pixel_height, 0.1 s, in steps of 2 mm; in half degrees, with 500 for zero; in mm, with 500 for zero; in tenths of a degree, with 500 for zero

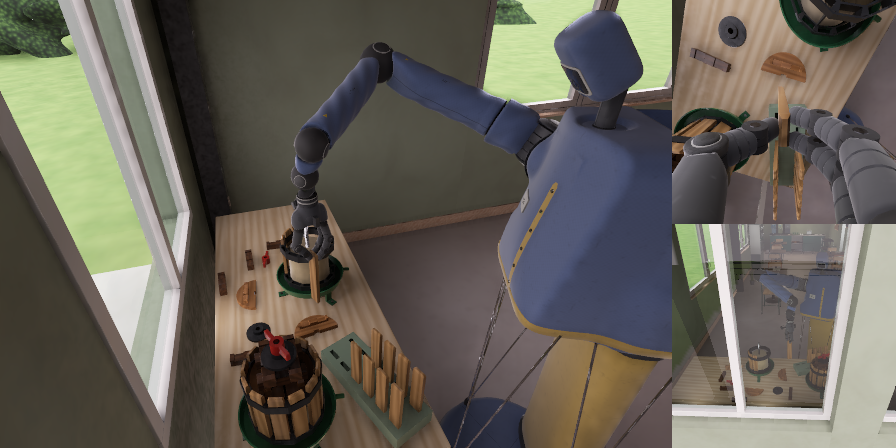R -96 704 947, 2 100 1, 84 -2 55, 5, tips 0 -14 175, 15 13 178, -15 14 177. Base. Camera 1095, -2 54 84, 100 4 0

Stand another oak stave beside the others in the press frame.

R304238206501502499495t500525486i500478490m500480491 B500500500
